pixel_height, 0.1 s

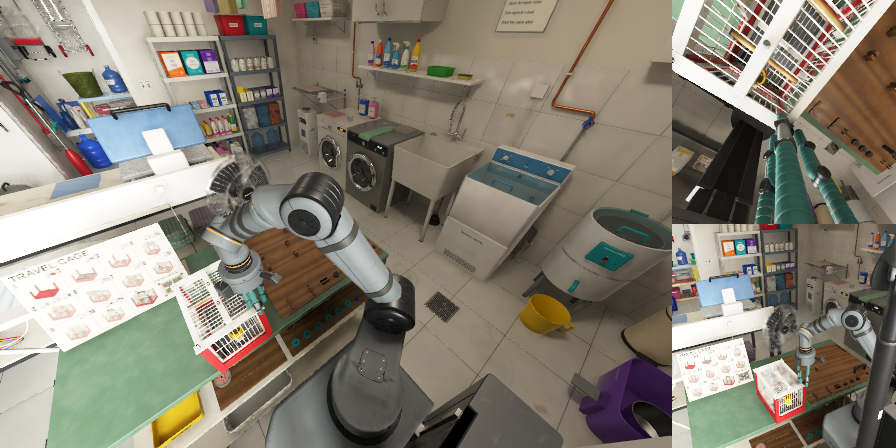R -238 634 349, 0 100 0, -50 0 87, 31. Base. Camera 847, 0 66 75, 100 0 0

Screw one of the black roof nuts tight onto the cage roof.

R257303213500444500500 B500500500
